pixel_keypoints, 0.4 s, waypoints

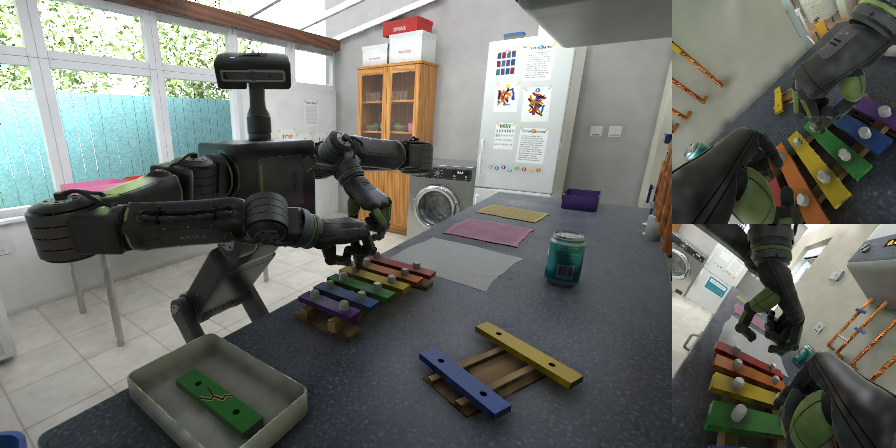R 44 78 695, 41 78 48, 75 -58 30, 0, tips 21 44 81, 18 47 124, 6 44 74, -10 40 66, -22 38 60. L 68 36 780, 5 98 21, -66 -13 74, 14, tips 17 -27 106, 17 -68 107, 6 -43 74, -10 -40 66, -21 -39 60. Base. Camera 352, 0 -96 -28

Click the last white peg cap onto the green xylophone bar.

R514490461535572464542561464t500500500i500500500m500499500r500499500l499500500 L529441500525522500536526499t500500500i500500500m500500499r500500500l500500500 B500500500
